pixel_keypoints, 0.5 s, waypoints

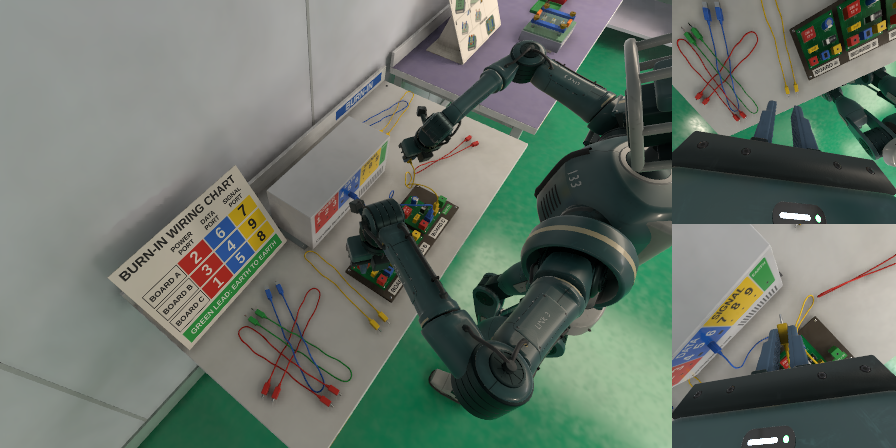R 224 -205 1180, -17 19 97, 93 -30 22, 13. L 77 95 864, -3 50 86, 97 -19 15, 22. Base. Camera 1055, 1 -57 -82

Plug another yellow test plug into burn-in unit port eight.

R570403568548428553551422555 L540523500 B500500500
